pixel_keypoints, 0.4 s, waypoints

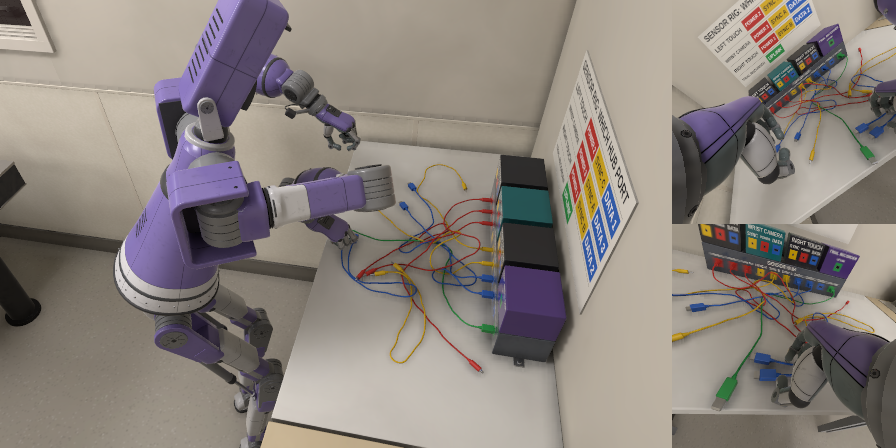R 14 44 1418, 19 49 85, 87 33 -38, 14, tips 17 26 106, 17 67 108, 6 43 74, -10 40 66. L 26 -210 1453, 20 75 62, -92 -8 39, 7, tips 17 -31 106, 18 -63 108, 6 -43 74, -10 -40 66. Base. Camera 1041, -3 -72 -69

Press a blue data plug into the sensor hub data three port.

R496499518499526517511534515t500500500i500500500m500500500r500500500 L500334500t500500500i500500500m500500500r500500500 B500500500
